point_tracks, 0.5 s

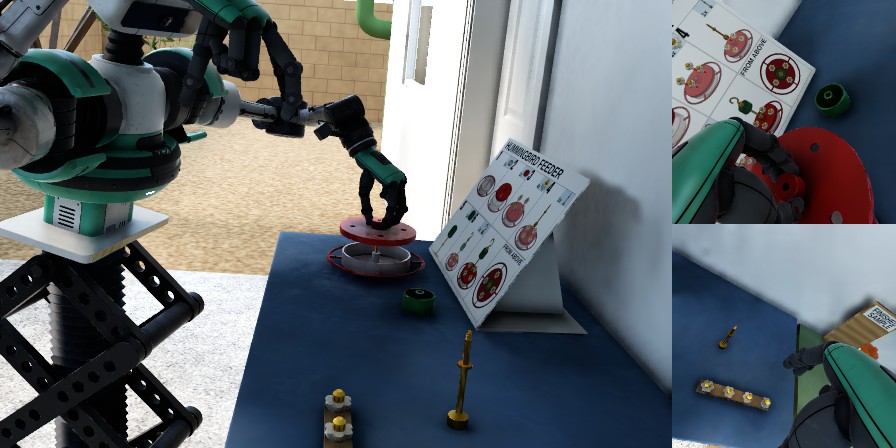R -104 -129 715, -6 96 28, 96 13 -24, 96, tips 15 -12 123, 23 106 124, 6 106 125, -10 40 66, -21 39 60. L 83 -7 1308, -7 96 27, -84 -20 50, 19, tips 15 -28 124, 24 -61 125, 6 -63 125, -10 -43 56, -22 -42 51. Base. Camera 463, 7 -96 -27
0: (239.5, -19.7, 0.682)
1: (186.5, 95.7, 0.729)
2: (288.6, 105.7, 0.702)
3: (0.015, -0.012, 0.123)
4: (0.023, 0.106, 0.124)
5: (0.006, 0.106, 0.125)
6: (-0.010, 0.040, 0.066)
7: (-0.021, 0.039, 0.060)
10: (383.4, 158.3, 1.276)
11: (369.4, 217.6, 1.318)
12: (386.8, 221.6, 1.299)
13: (0.015, -0.028, 0.124)
14: (0.024, -0.061, 0.125)
15: (0.006, -0.063, 0.125)
16: (-0.010, -0.043, 0.056)
17: (-0.022, -0.042, 0.051)
base: (0.000, 0.000, 0.000)

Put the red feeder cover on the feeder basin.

0: (239.5, -19.4, 0.682)
1: (186.4, 96.0, 0.729)
2: (288.6, 106.1, 0.701)
5: (0.005, 0.106, 0.125)
10: (384.3, 162.1, 1.337)
11: (373.9, 219.3, 1.376)
12: (383.9, 221.8, 1.364)
13: (0.017, -0.045, 0.119)
14: (0.023, -0.051, 0.122)
15: (0.006, -0.055, 0.122)
16: (-0.010, -0.044, 0.055)
17: (-0.021, -0.042, 0.052)
